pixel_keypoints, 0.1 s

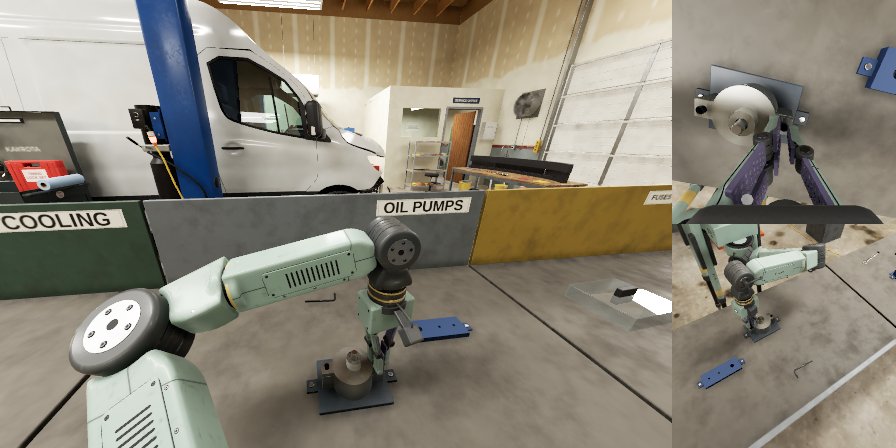R 85 258 436, 0 94 35, 94 -12 33, 8. Base. Camera 465, 0 -94 -35

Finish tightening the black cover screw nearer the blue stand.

R546622500536696510547696490 B500500500
